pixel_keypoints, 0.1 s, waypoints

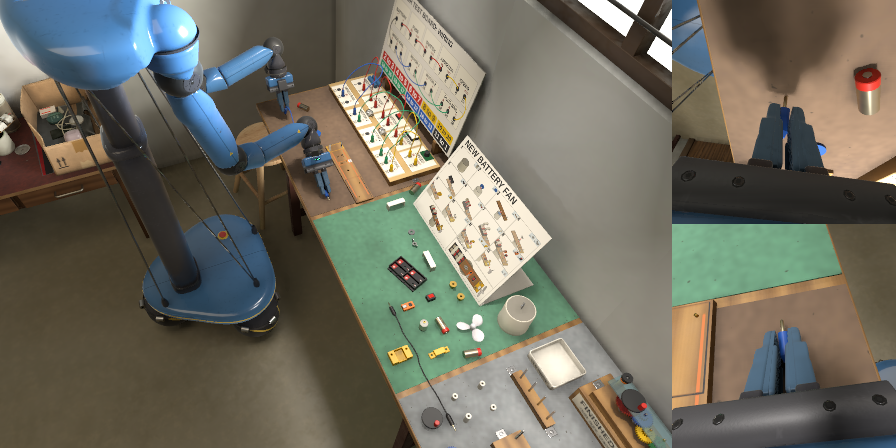R -36 -116 1743, 28 95 8, -93 30 -23, 10. L -198 -450 1960, 13 84 53, 93 -29 23, 10. Base. Camera 1339, 0 -61 -80

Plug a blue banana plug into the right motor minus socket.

R478389487491438493485441495 L442277497450321497445323498 B500500500
